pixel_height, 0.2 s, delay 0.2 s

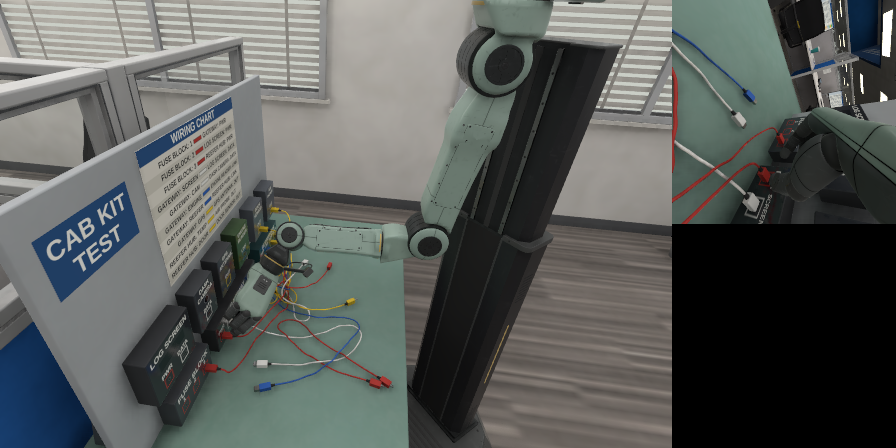R -225 718 655, -57 82 6, -11 0 -99, 15, tips 20 32 149, 20 80 150, 8 52 89, -13 48 79. Base. Camera 816, 2 53 85, 100 -4 0

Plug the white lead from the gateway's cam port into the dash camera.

R242319111500500499499t500499500i500500500m500500500r500500500 B500500500
